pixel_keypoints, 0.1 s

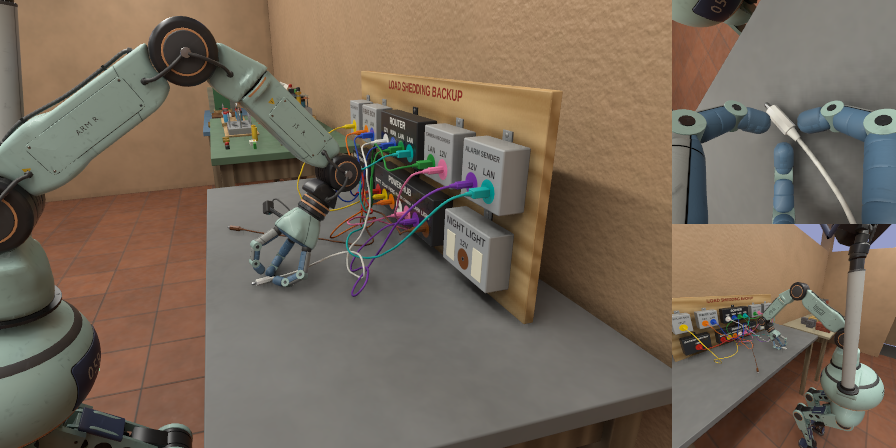R -135 105 901, -55 83 -3, 68 47 56, 27, tips 0 -21 133, 19 10 132, -19 11 132. Base. Camera 424, -4 -93 -35

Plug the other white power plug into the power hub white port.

R464503500423573502439585499t500505500i496498500m504498500
